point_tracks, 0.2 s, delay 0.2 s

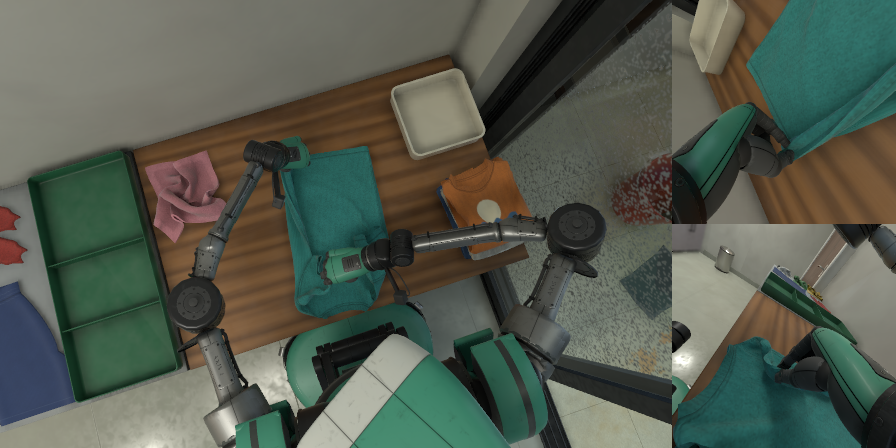R -12 137 1101, -31 31 90, -93 12 -35, 0, tips 13 42 126, 16 56 127, 6 45 63, -10 43 56, -22 42 51. L -127 -153 1163, -37 -1 93, -91 22 -36, 0, tips 15 -38 123, 16 -55 124, 7 -45 65, -10 -42 58, -22 -41 53. Base. Camera 1164, 0 -17 -99
0: (346.2, 268.8, 0.993)
1: (333.8, 278.9, 1.104)
2: (326.1, 280.2, 1.097)
3: (0.013, 0.042, 0.126)
4: (0.016, 0.056, 0.127)
5: (0.006, 0.045, 0.063)
6: (-0.010, 0.043, 0.056)
7: (-0.022, 0.042, 0.051)
10: (299.6, 157.6, 1.051)
11: (281.8, 163.9, 1.159)
12: (289.2, 162.6, 1.166)
13: (0.015, -0.038, 0.123)
14: (0.016, -0.055, 0.124)
15: (0.007, -0.045, 0.065)
16: (-0.010, -0.042, 0.058)
17: (-0.022, -0.041, 0.053)
base: (0.000, 0.000, 0.000)

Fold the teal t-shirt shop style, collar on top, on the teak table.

0: (357.7, 266.5, 1.004)
1: (343.6, 277.1, 1.115)
2: (336.1, 278.3, 1.108)
3: (0.017, 0.063, 0.118)
4: (0.019, 0.037, 0.120)
6: (-0.010, 0.044, 0.055)
7: (-0.021, 0.041, 0.051)
10: (300.9, 157.9, 1.054)
11: (283.1, 164.2, 1.162)
12: (290.4, 162.8, 1.169)
13: (0.015, -0.041, 0.122)
14: (0.016, -0.053, 0.124)
16: (-0.010, -0.043, 0.058)
